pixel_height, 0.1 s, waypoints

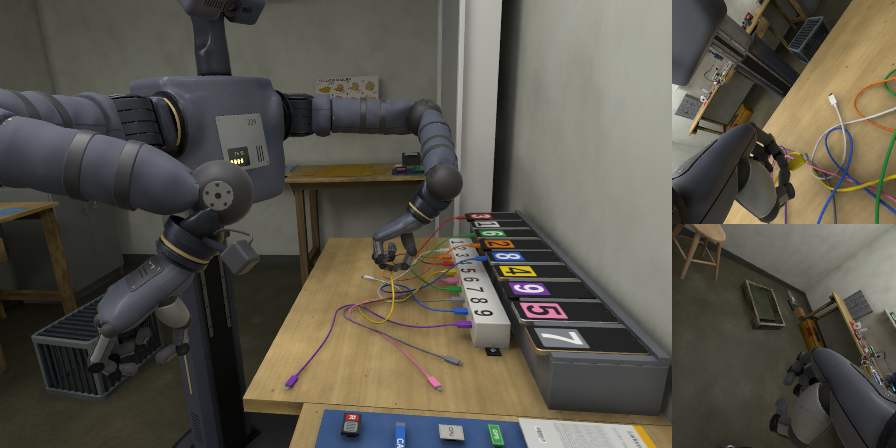R -232 284 423, -10 98 16, -83 0 -56, 9, tips 18 30 106, 18 64 107, 6 43 74, -10 40 66, -22 39 60. L 101 359 848, -7 98 -19, 94 0 -35, 0, tips 18 -38 106, 19 -52 108, 7 -44 67, -10 -42 59, -22 -41 53. Base. Camera 432, -1 28 96, 100 5 0

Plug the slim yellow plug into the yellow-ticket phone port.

R147369147500499500500t500500500i500500500m500499500r500500499l501500500 L405270082500553499501t503479487i504519485m500500500r499500500l500500500
